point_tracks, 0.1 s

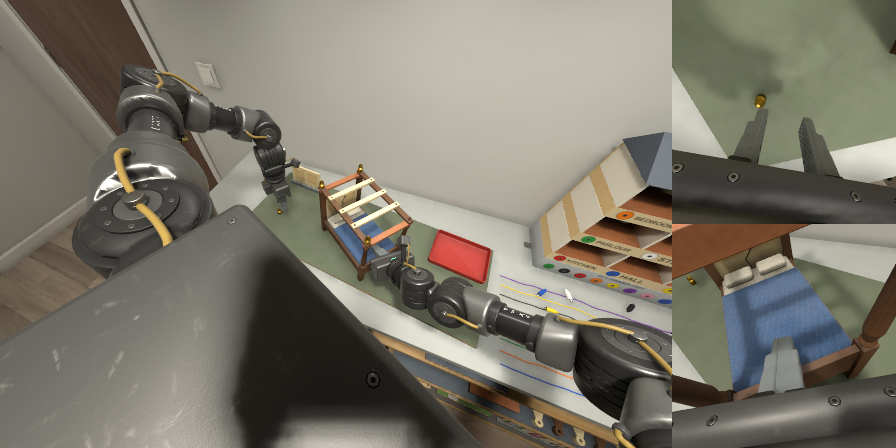R 124 79 736, -29 -32 90, 94 -26 21, 0. L -194 -74 860, -1 60 80, 53 68 -51, 35. Base. Head 46 53. Camera 1535, 0 -60 -80
0: (395.7, 267.9, 0.628)
1: (372.4, 249.6, 0.734)
2: (378.4, 247.7, 0.738)
10: (274.4, 176.9, 0.765)
11: (284.1, 207.2, 0.846)
12: (277.8, 197.5, 0.874)
base: (0.000, 0.000, 0.000)
head: (0.804, 0.926)

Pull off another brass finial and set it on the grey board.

0: (395.3, 269.7, 0.638)
1: (372.6, 252.8, 0.746)
2: (378.4, 251.0, 0.750)
10: (283.4, 175.4, 0.719)
11: (292.5, 207.8, 0.800)
12: (285.6, 197.5, 0.828)
